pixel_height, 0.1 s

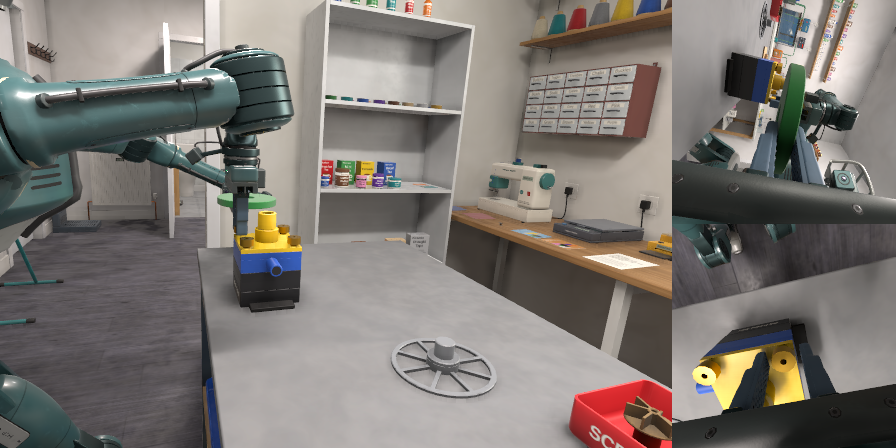R -176 196 784, 0 100 -1, -36 1 93, 35. L -222 182 1037, 34 -1 -94, 1 -100 1, 16. Base. Camera 323, 1 22 97, 100 -6 0

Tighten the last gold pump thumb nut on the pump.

R239225127500446500465 L243196141500500500498 B500500500
